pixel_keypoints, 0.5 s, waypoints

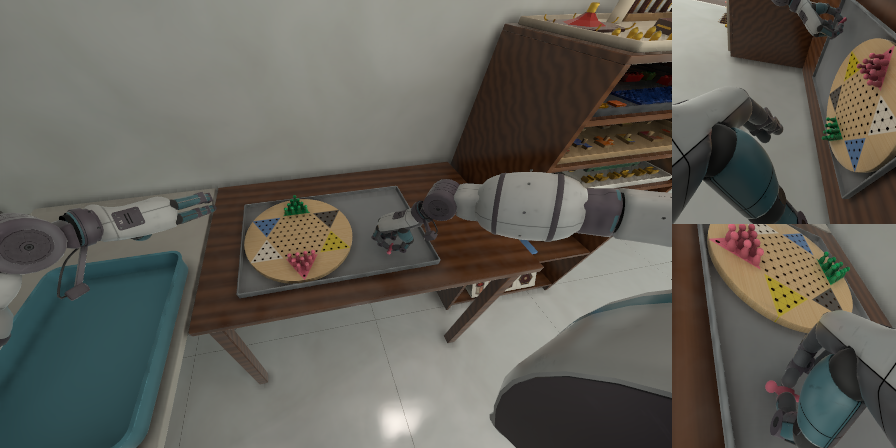R 179 79 817, 9 71 70, -88 -28 40, 0, tips 24 43 133, 27 71 135, 8 55 80. L -373 -17 594, -11 -9 99, -92 38 -6, 119, tips 21 14 152, 30 -130 154, 6 -130 154. Base. Camera 685, 0 -69 -72

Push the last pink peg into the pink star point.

R546498512545534522537536509t502510495i503490494m500500500 L312493500t500500500i500500500m500500500 B500500500
